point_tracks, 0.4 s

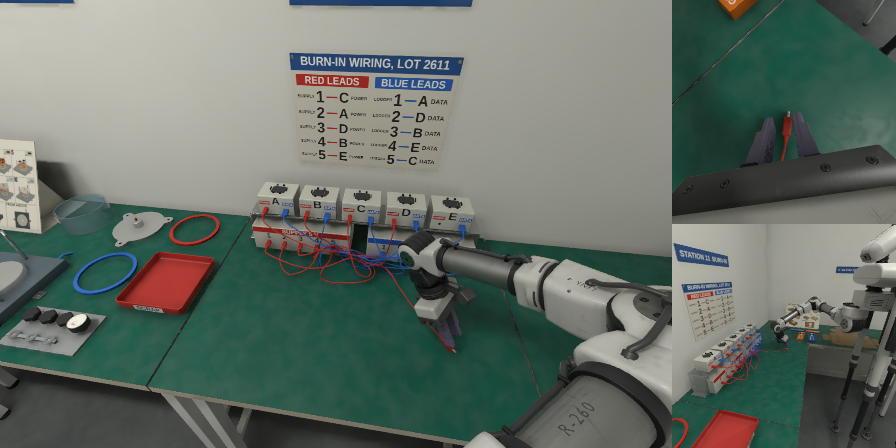R 260 249 668, 41 88 26, -65 48 -60, 25. Base. Head 7 39. Camera 657, 0 -78 -63
0: (433.9, 290.6, 0.637)
1: (455.2, 327.6, 0.681)
2: (447.0, 341.6, 0.654)
base: (0.000, 0.000, 0.000)
head: (0.126, 0.675)

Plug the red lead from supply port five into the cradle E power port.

0: (433.5, 290.3, 0.640)
1: (454.7, 327.8, 0.683)
2: (445.9, 341.4, 0.657)
